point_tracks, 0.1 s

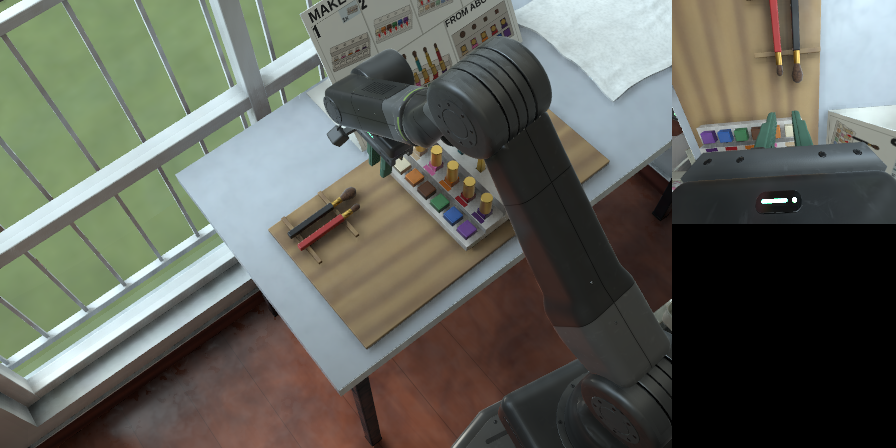R 79 -106 1354, 2 51 86, -60 -68 42, 22. Base. Camera 1251, -10 -47 -88
0: (381.2, 121.2, 1.251)
1: (386.6, 171.0, 1.346)
2: (371.9, 155.9, 1.363)
base: (0.000, 0.000, 0.000)

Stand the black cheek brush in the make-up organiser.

0: (375.1, 122.9, 1.273)
1: (367.0, 179.9, 1.354)
2: (352.7, 164.8, 1.372)
